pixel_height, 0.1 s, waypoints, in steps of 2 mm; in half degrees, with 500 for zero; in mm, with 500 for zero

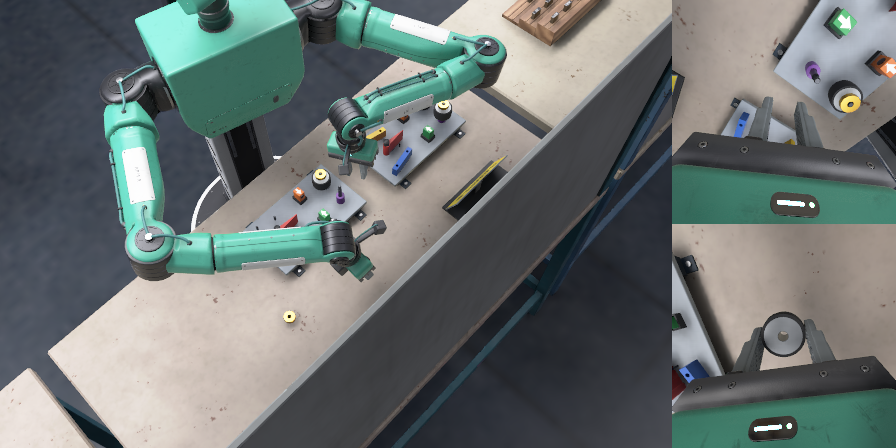R -25 1466 680, 21 96 18, 64 0 -77, 49. L -30 1422 916, 6 100 -2, -94 6 34, 28. Camera 2420, -5 88 48, 100 6 0

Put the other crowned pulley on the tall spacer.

R350226488500469500496 L396165505497467496500
